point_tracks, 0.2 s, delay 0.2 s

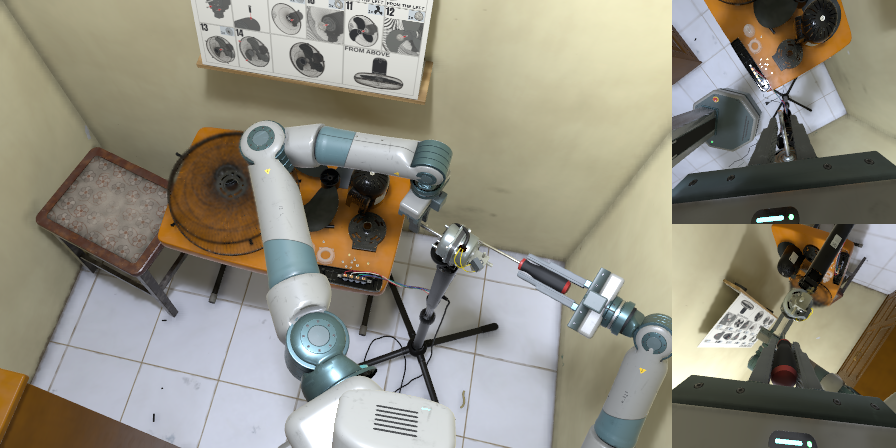R 389 88 1236, -77 -45 45, -50 87 3, 29. L 190 -5 1409, 3 44 90, 59 -74 34, 24. Base. Camera 2259, -3 -44 -90
0: (584.4, 297.0, 1.182)
1: (533.9, 256.2, 1.235)
2: (521.7, 277.2, 1.237)
10: (422.8, 195.9, 1.302)
11: (422.6, 213.8, 1.417)
12: (412.3, 227.9, 1.402)
base: (0.000, 0.000, 0.000)

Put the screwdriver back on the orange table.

0: (566.9, 290.9, 1.118)
1: (512.3, 255.4, 1.187)
2: (511.6, 270.7, 1.210)
10: (424.7, 187.1, 1.267)
11: (424.5, 206.3, 1.382)
12: (414.0, 220.7, 1.367)
